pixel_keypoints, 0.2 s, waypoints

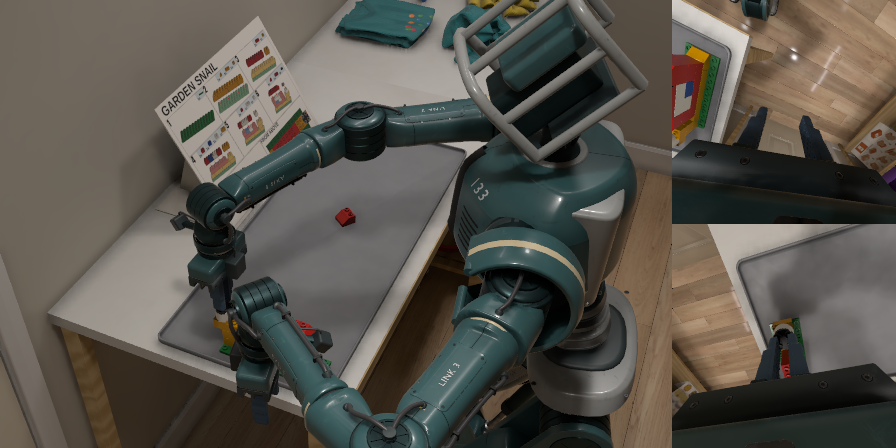R -196 130 1503, 0 76 65, 43 -59 68, 13. L -104 266 1298, 0 76 65, -21 63 -75, 46. Base. Camera 1188, -1 -76 -65

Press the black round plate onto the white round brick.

R379532498383617500391601497 L425683500423789500435738500 B500500500
